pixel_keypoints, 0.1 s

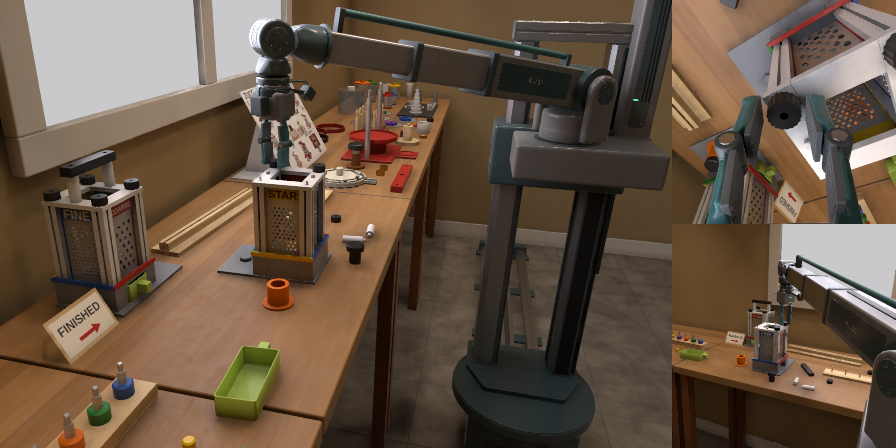R -121 -132 1107, -1 93 37, 76 25 -59, 33. Base. Camera 508, 2 -93 -37

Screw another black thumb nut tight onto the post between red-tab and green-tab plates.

R437310500426400487452401513
